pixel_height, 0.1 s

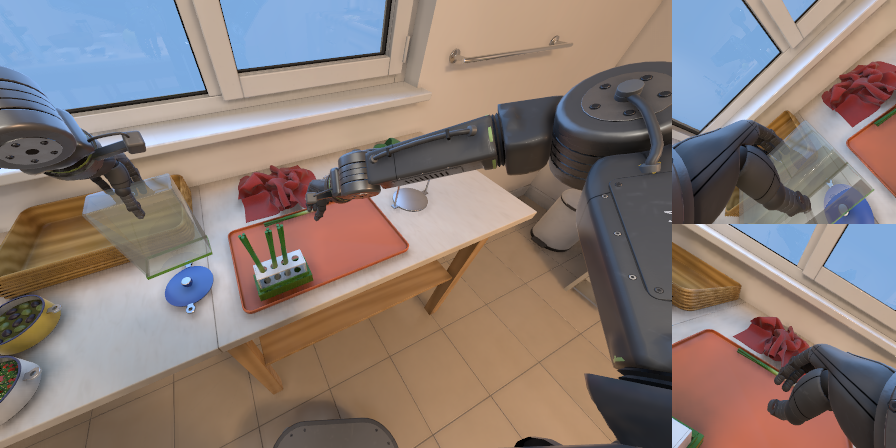R -50 411 422, -23 97 -3, -39 -7 92, 18, tips 13 24 105, 20 55 106, 5 55 105, -8 33 56, -18 33 50. L -336 277 317, 0 100 0, 48 0 -88, 52, tips 13 -2 105, 18 -66 105, 3 -67 105, -10 -66 102, -24 -66 92. Base. Head -3 47. Camera 533, 0 73 68, 100 0 0

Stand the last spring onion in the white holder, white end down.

R302202091520500502499t500500500i500500500m500500500r500500500l500500500 L137197256500500500485t499489501i500507499m500502499r500503499l500500500 B500500500
